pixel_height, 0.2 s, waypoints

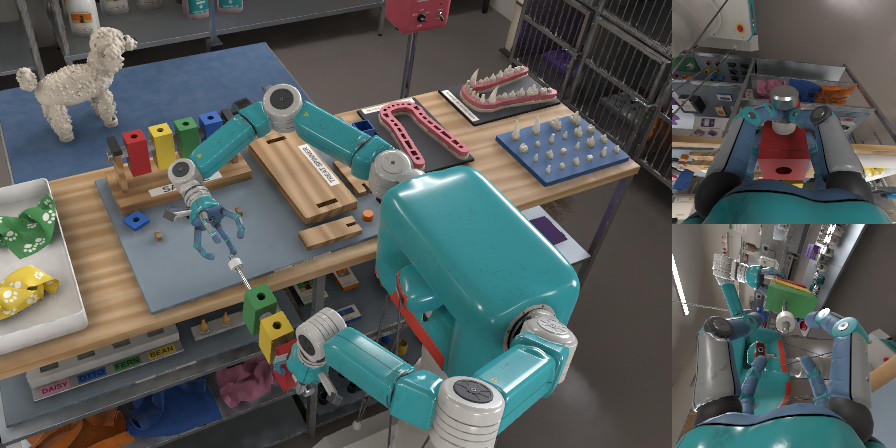R -185 1076 1055, 52 18 -84, 34 85 40, 63, tips 0 -38 123, 38 0 123, 0 39 123, -39 0 123. L -2 1132 756, -15 96 23, -24 19 -95, 36, tips 0 10 121, 10 0 123, 0 -40 122, -40 0 122. Base. Camera 1256, 4 69 73, 100 -6 0

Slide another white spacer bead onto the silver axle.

R224244180500500500501t500500500i500500501m500500500r500500500 L301376125502500501485t502478485i462508463m509541479r542505477 B509500500
